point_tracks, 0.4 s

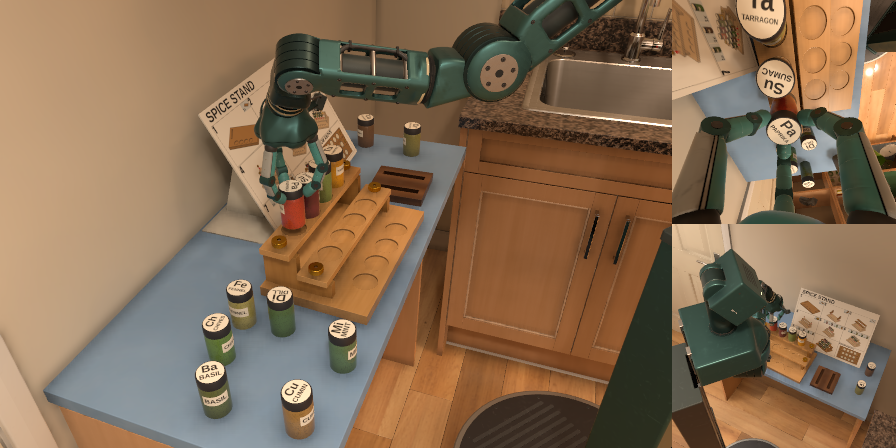R -75 -60 955, 2 82 57, 45 50 -74, 36, tips 0 -26 152, 23 13 152, -23 13 152. Base. Camera 680, -3 -82 -57
0: (284.5, 120.4, 0.887)
1: (283.4, 179.3, 0.976)
2: (296.6, 194.7, 0.934)
3: (0.000, -0.026, 0.152)
4: (0.023, 0.013, 0.152)
5: (-0.023, 0.013, 0.152)
base: (0.000, 0.000, 0.000)

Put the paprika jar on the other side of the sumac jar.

0: (285.4, 128.8, 0.897)
1: (285.6, 188.6, 0.980)
2: (295.3, 200.1, 0.949)
3: (0.000, -0.017, 0.148)
4: (0.009, 0.005, 0.146)
5: (-0.009, 0.005, 0.146)
